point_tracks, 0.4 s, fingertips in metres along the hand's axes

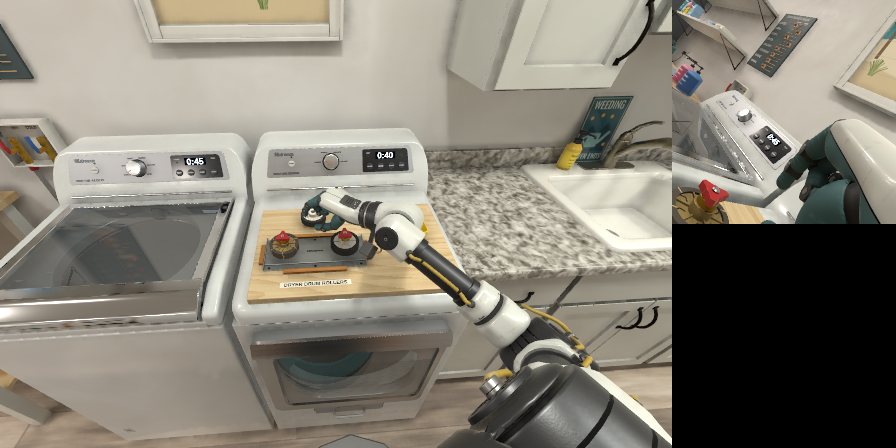R -57 -11 687, -61 32 72, -64 -74 -21, 17, tips 15 24 124, 15 68 125, 6 44 75, -10 40 66, -21 39 60. Base. Head -33 40. Camera 1544, 0 -76 -65
0: (342.8, 199.6, 0.600)
1: (316.6, 224.2, 0.691)
2: (306.7, 212.9, 0.683)
3 thumb: (0.015, 0.024, 0.124)
4 index: (0.015, 0.068, 0.125)
5 middle: (0.006, 0.044, 0.075)
6 ring: (-0.010, 0.040, 0.066)
7 little: (-0.021, 0.039, 0.060)
base: (0.000, 0.000, 0.000)
head: (-0.573, 0.700)

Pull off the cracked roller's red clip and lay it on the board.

0: (334.8, 210.0, 0.609)
1: (308.7, 230.9, 0.700)
2: (299.1, 219.7, 0.691)
4 index: (0.015, 0.069, 0.125)
6 ring: (-0.010, 0.040, 0.065)
7 little: (-0.021, 0.039, 0.059)
